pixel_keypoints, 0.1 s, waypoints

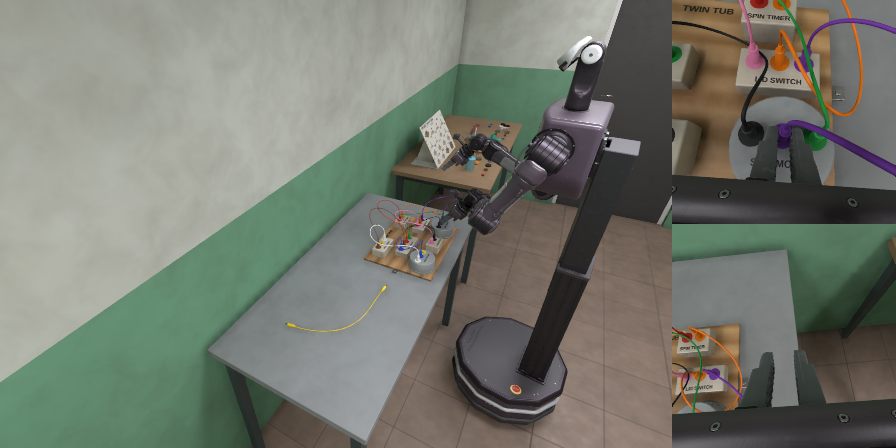R 556 -288 1871, -53 45 71, 52 -49 70, 19. L 526 -17 1807, -50 50 71, 52 -48 71, 11. Base. Camera 1095, -4 -83 -56

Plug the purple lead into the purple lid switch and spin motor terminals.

R626393500 L623477503605495500604497505 B500499500
